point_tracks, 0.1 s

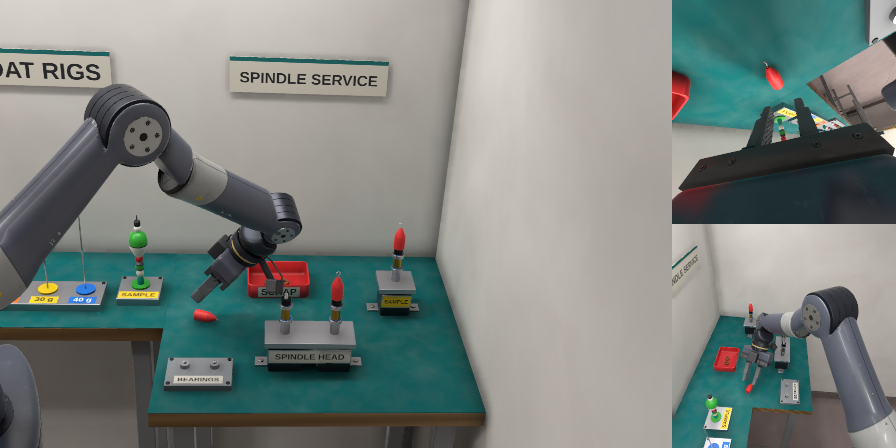R -239 119 1542, -64 58 51, -33 40 -86, 32. Base. Camera 921, 6 -88 -48
0: (241.5, 251.8, 1.480)
1: (209.6, 282.3, 1.564)
2: (196.4, 295.7, 1.520)
base: (0.000, 0.000, 0.000)

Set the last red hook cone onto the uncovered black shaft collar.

0: (242.2, 260.6, 1.491)
1: (208.5, 289.9, 1.572)
2: (196.6, 304.1, 1.528)
